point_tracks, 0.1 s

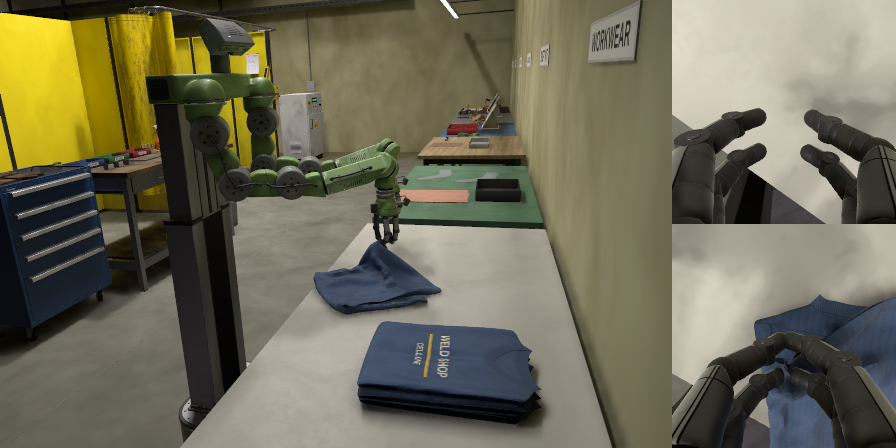R 171 55 1710, 5 96 28, 40 24 -88, 0, tips 18 -3 147, 18 6 148, -18 11 146, -18 -6 147. L 210 -38 1999, 5 96 28, 44 23 -87, 33, tips 18 25 146, 18 -24 146, -18 -24 146, -18 24 146. Base. Camera 1448, -5 -96 -28
0: (384.6, 204.8, 1.676)
1: (384.0, 238.4, 1.718)
2: (386.9, 239.9, 1.701)
3: (0.018, -0.003, 0.147)
4: (0.018, 0.006, 0.148)
5: (-0.018, 0.011, 0.146)
6: (-0.018, -0.006, 0.147)
10: (387.6, 183.7, 1.966)
11: (391.7, 214.9, 1.976)
12: (384.6, 212.1, 2.022)
13: (0.018, 0.025, 0.146)
14: (0.018, -0.024, 0.146)
15: (-0.018, -0.024, 0.146)
16: (-0.018, 0.024, 0.146)
base: (0.000, 0.000, 0.000)

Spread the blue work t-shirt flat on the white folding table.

0: (381.9, 202.4, 1.658)
1: (381.8, 236.3, 1.701)
2: (383.9, 238.0, 1.682)
3: (0.018, 0.023, 0.130)
4: (0.018, -0.032, 0.121)
5: (-0.018, -0.023, 0.125)
6: (-0.018, 0.029, 0.123)
10: (387.4, 184.6, 1.959)
11: (391.7, 216.0, 1.968)
12: (384.2, 213.0, 2.016)
13: (0.018, 0.026, 0.147)
14: (0.018, -0.026, 0.146)
15: (-0.018, -0.026, 0.147)
16: (-0.018, 0.026, 0.147)
